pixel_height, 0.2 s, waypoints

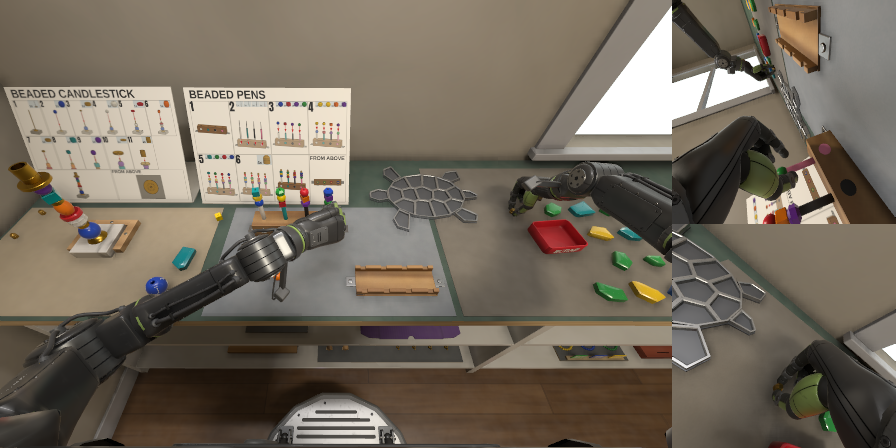R 492 549 511, 0 100 0, 1 0 100, 0, tips 15 36 124, 16 59 126, 6 44 71, -10 40 63, -21 39 56. L -20 475 419, 0 40 92, -100 1 0, 11, tips 15 -28 124, 15 -65 125, 6 -43 74, -10 -40 66, -21 -39 60. Base. Head 0 50. Camera 564, 0 77 64, 100 0 0

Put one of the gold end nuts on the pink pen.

R514208015500500500501t501508498i501491497m500500498r500500497l501500498 L327215089500500500499t500500499i500500500m500500499r500500500l500500500 B500500500
